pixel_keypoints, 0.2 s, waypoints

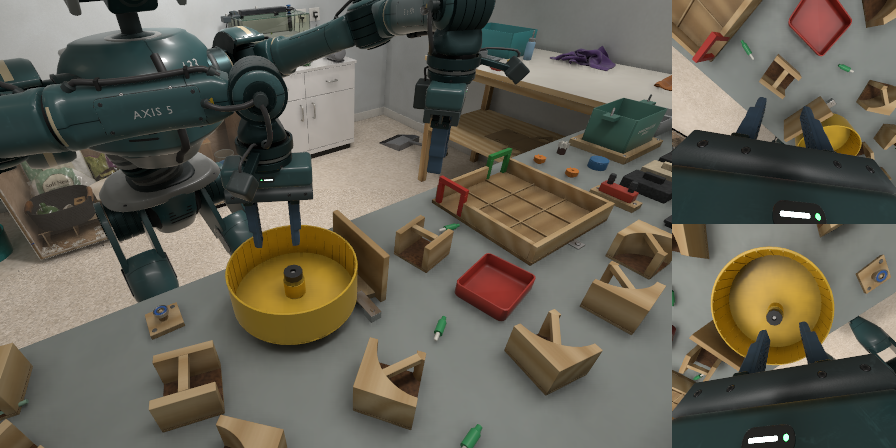R -85 18 541, 1 81 59, -100 6 -6, 42. L 160 -105 588, 1 80 59, -35 56 -75, 48. Base. Camera 477, -2 -81 -59

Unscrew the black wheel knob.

R443419518473527511431528519 L613281500598413500604386500 B499500500
